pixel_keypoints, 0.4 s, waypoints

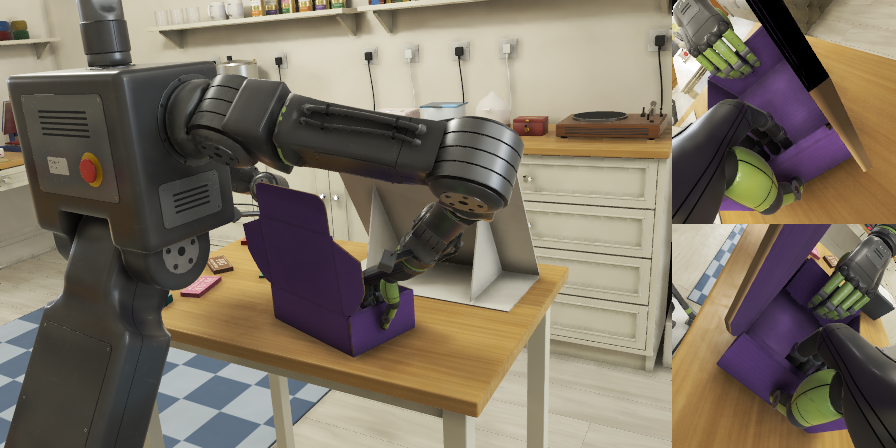R 77 170 1117, 3 93 35, -72 -22 65, 4, tips 15 38 123, 21 58 124, 4 57 124, -13 55 121, -28 56 108. L -62 135 1278, 10 95 28, -64 -16 75, 32, tips 15 -25 124, 21 -71 125, 4 -73 125, -12 -70 122, -27 -72 110. Base. Camera 1335, -8 -95 -29

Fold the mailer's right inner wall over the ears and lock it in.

R541552502546648503538642500t500520492i500489495m501497498r501497499l500500500 L462520503463602498471607512t500488498i500509499m500506500r500504500l500504500 B500500500
